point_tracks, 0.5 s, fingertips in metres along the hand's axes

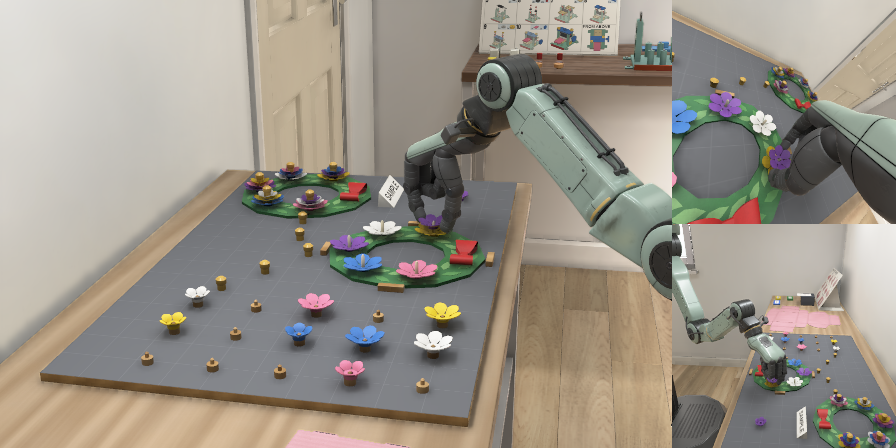R 149 -12 1449, 1 93 38, -61 -29 74, 23, tips 19 25 148, 20 81 150, 8 53 88, -14 48 78. Camera 550, -3 -94 -35
0: (433.5, 140.5, 1.404)
1: (440.8, 219.1, 1.433)
2: (421.8, 211.1, 1.465)
3 thumb: (0.019, 0.025, 0.148)
4 index: (0.020, 0.081, 0.150)
5 middle: (0.008, 0.053, 0.088)
6 ring: (-0.014, 0.048, 0.078)

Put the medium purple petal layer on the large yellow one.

0: (433.8, 138.3, 1.402)
1: (441.6, 217.3, 1.430)
2: (421.6, 208.9, 1.463)
3 thumb: (0.019, 0.023, 0.148)
4 index: (0.020, 0.083, 0.150)
5 middle: (0.008, 0.053, 0.087)
